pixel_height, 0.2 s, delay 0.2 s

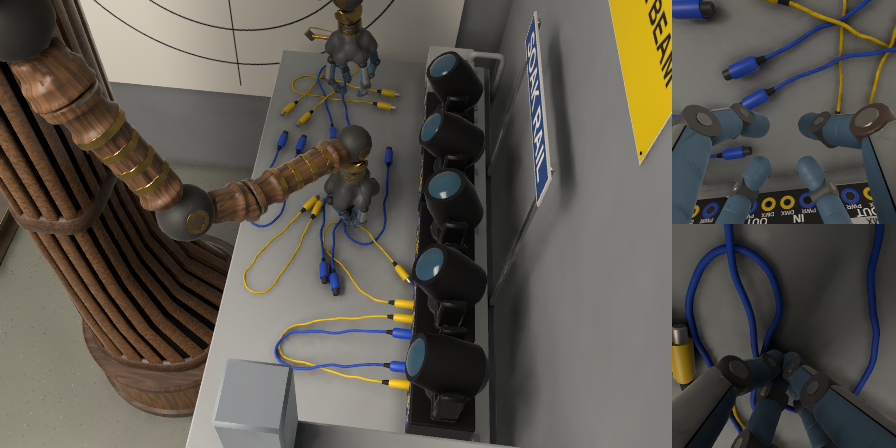R 60 1370 966, 1 100 0, 49 -1 -87, 4, tips 0 -11 182, 8 1 183, 1 13 182, -7 1 182. L 67 1233 1308, 9 100 -3, -48 7 88, 43, tips 0 32 179, 31 0 178, 0 -31 178, -31 0 179. Base. Camera 1391, 1 82 57, 100 -2 0

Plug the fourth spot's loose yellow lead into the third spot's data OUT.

R347215016500500502496t500517490i477499488m499477487r522499488 L353083158500500500499t500500500i500500500m500500500r499500500 B500500500
